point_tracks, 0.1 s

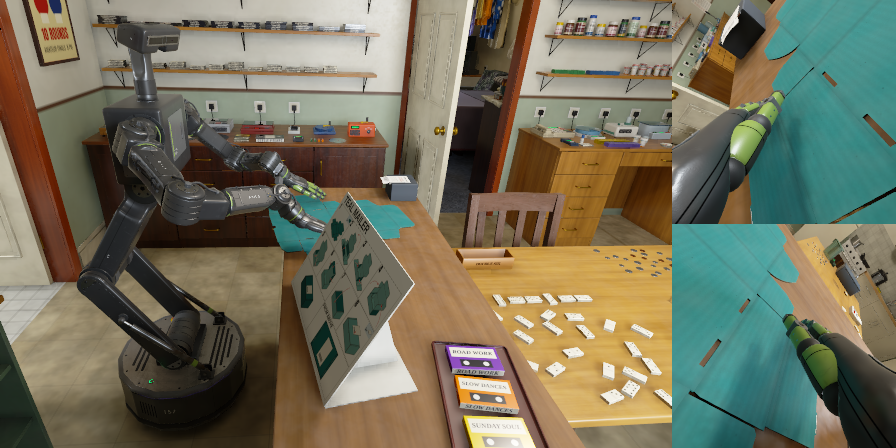R -55 87 1294, 9 95 30, 97 -15 18, 29, tips 56 104 74, 27 143 97, 5 153 102, -18 145 97, -40 121 88. L -146 -84 1658, 0 80 60, -97 15 -21, 27, tips 55 -104 74, 27 -140 101, 4 -153 102, -17 -144 98, -39 -121 87. Base. Camera 1538, 3 -90 -44
0: (313.5, 214.1, 1.259)
1: (309.9, 251.7, 1.290)
2: (325.1, 249.2, 1.299)
3: (0.056, 0.104, 0.074)
4: (0.027, 0.143, 0.097)
5: (0.005, 0.153, 0.102)
6: (-0.018, 0.145, 0.097)
7: (-0.040, 0.121, 0.088)
10: (297.4, 176.6, 1.586)
11: (293.2, 203.1, 1.653)
12: (304.7, 201.4, 1.663)
13: (0.055, -0.104, 0.074)
14: (0.027, -0.140, 0.101)
15: (0.004, -0.153, 0.102)
16: (-0.017, -0.144, 0.098)
17: (-0.039, -0.121, 0.087)
base: (0.000, 0.000, 0.000)

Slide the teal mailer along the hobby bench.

0: (319.8, 217.6, 1.260)
1: (316.6, 255.1, 1.290)
2: (331.5, 252.2, 1.301)
5: (0.004, 0.153, 0.102)
6: (-0.017, 0.144, 0.098)
7: (-0.040, 0.122, 0.085)
10: (297.5, 180.6, 1.592)
11: (293.3, 206.7, 1.660)
12: (304.7, 205.0, 1.670)
14: (0.027, -0.143, 0.097)
15: (0.004, -0.152, 0.103)
17: (-0.039, -0.121, 0.086)
